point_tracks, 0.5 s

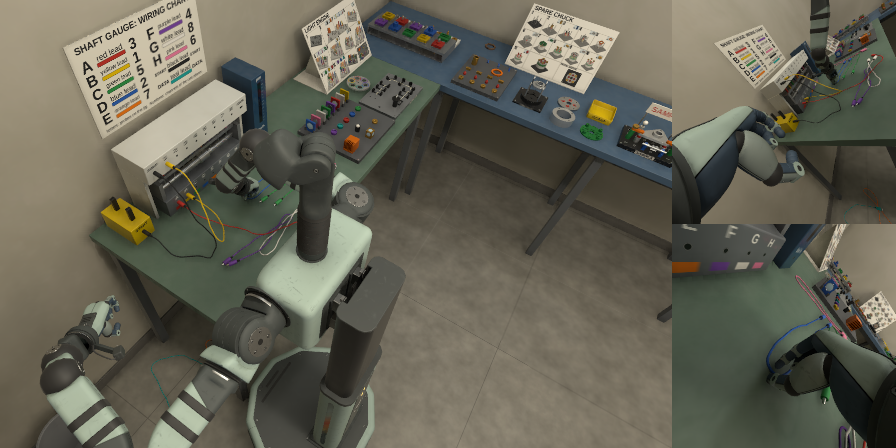R -323 -101 1616, -15 58 80, 47 -67 57, 3, tips 12 27 105, 13 50 105, 5 37 62, -8 34 55. L -515 223 1052, 10 28 96, 18 94 -29, 14, tips 14 -21 90, 14 -58 92, 5 -37 62, -8 -34 56. Base. Camera 2106, 8 -61 -79
0: (246.0, 173.1, 1.520)
1: (244.6, 197.3, 1.609)
2: (248.3, 193.2, 1.623)
3: (0.012, 0.027, 0.105)
4: (0.013, 0.050, 0.105)
5: (0.005, 0.037, 0.062)
6: (-0.008, 0.034, 0.055)
10: (85.4, 312.6, 0.938)
11: (118.0, 323.9, 1.047)
12: (117.5, 309.7, 1.057)
13: (0.014, -0.021, 0.090)
14: (0.014, -0.058, 0.092)
15: (0.005, -0.037, 0.062)
16: (-0.008, -0.034, 0.056)
base: (0.000, 0.000, 0.000)

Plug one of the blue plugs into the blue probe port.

0: (246.0, 173.9, 1.523)
1: (244.9, 197.9, 1.613)
2: (248.1, 194.4, 1.625)
3: (0.012, 0.037, 0.105)
4: (0.014, 0.040, 0.105)
10: (85.3, 312.3, 0.938)
11: (118.0, 323.6, 1.048)
12: (117.4, 309.6, 1.057)
14: (0.014, -0.058, 0.091)
15: (0.005, -0.037, 0.063)
16: (-0.008, -0.033, 0.056)
